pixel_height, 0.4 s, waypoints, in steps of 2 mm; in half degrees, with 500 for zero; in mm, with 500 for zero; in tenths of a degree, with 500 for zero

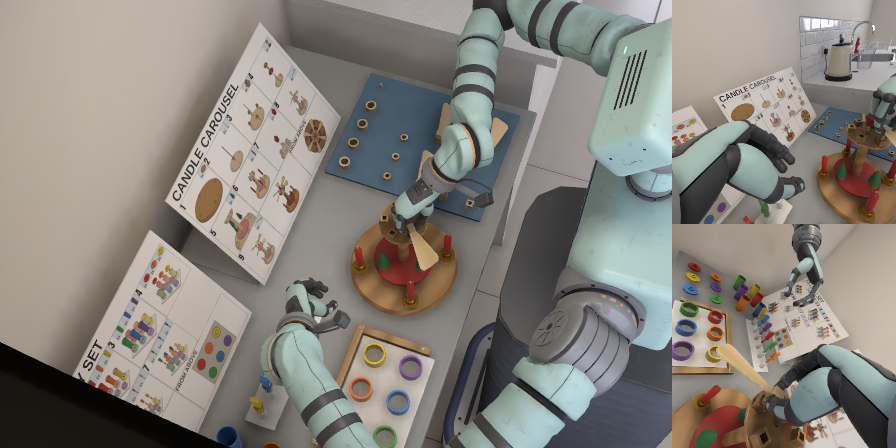R 21 1419 723, -5 100 -4, -93 -6 -38, 2, tips 14 29 104, 14 49 105, 5 38 53. L -122 1385 581, 50 79 36, 59 -1 -81, 16, tips 13 -25 105, 18 -54 105, 3 -53 105. Base. Camera 2453, -7 89 46, 100 8 0

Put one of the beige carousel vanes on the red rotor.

R409229512500500500498t501508497i501491497m500500500 L325297534500500500501i500501500m500500500 B500500500
